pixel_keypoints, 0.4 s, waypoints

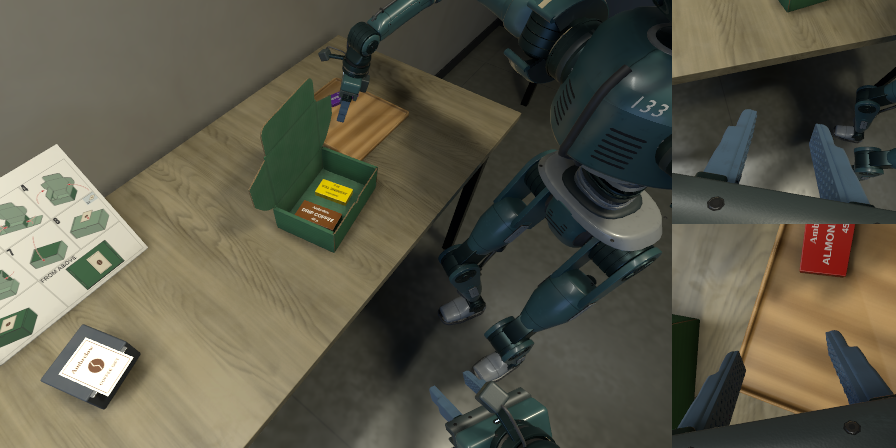R 18 -320 1148, -23 58 78, 11 -78 61, 67. L 168 233 584, -27 -15 95, 92 -32 22, 45. Base. Camera 863, -2 -58 -81

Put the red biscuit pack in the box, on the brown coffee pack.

R480278558466338564478311555 L674827500 B500500500
